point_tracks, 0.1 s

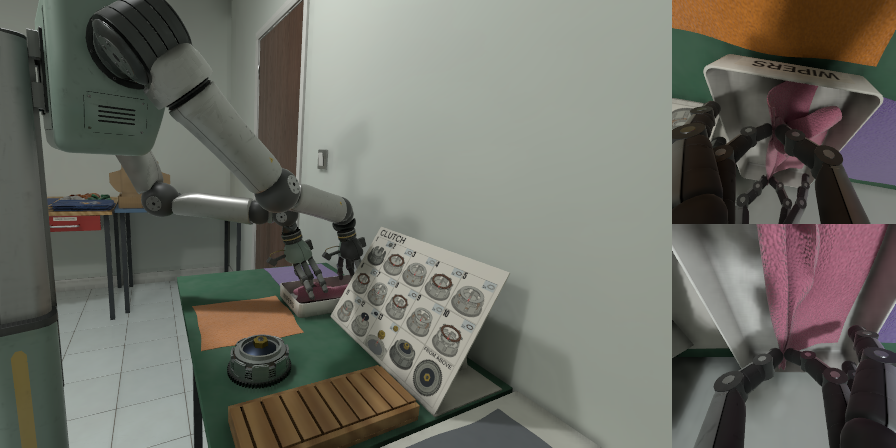R 72 185 1128, 23 94 24, -46 -12 88, 0, tips 0 -10 144, 23 78 145, 0 8 145, -23 77 145. L -92 188 1056, 24 94 26, -51 -10 85, 1, tips 0 -1 143, 23 -78 145, 0 -20 145, -23 -77 145. Base. Camera 458, 7 -98 -19
0: (348.6, 245.2, 1.099)
1: (358.2, 279.6, 1.120)
2: (355.1, 278.0, 1.137)
3: (0.000, -0.010, 0.144)
4: (0.023, 0.078, 0.145)
5: (0.000, 0.008, 0.145)
6: (-0.023, 0.077, 0.145)
10: (294.9, 248.2, 1.025)
11: (303.9, 282.8, 1.065)
12: (306.9, 284.6, 1.047)
13: (0.000, -0.001, 0.143)
14: (0.023, -0.078, 0.145)
15: (0.000, -0.020, 0.145)
16: (-0.023, -0.077, 0.145)
base: (0.000, 0.000, 0.000)

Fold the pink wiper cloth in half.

0: (349.2, 245.9, 1.096)
1: (358.8, 280.4, 1.116)
2: (355.6, 278.8, 1.134)
3: (0.000, -0.005, 0.142)
5: (0.000, 0.000, 0.142)
10: (295.3, 249.0, 1.021)
11: (304.5, 283.8, 1.060)
12: (307.4, 285.5, 1.043)
13: (0.000, -0.006, 0.140)
15: (0.000, -0.012, 0.143)
16: (-0.023, -0.078, 0.145)
